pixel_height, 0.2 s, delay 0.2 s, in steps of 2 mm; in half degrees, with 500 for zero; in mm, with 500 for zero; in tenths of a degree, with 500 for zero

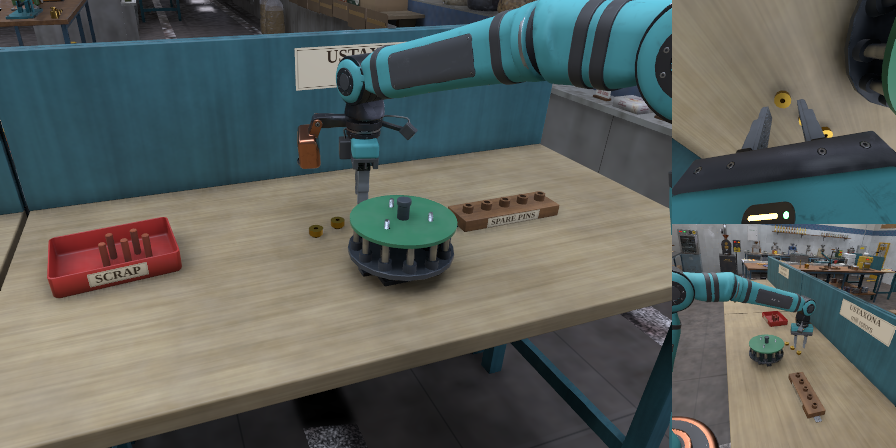R 52 436 925, 0 100 0, 5 0 -100, 37. Base. Camera 1294, 0 48 88, 100 0 0

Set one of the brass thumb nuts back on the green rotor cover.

R360201419500497500500 B500500500
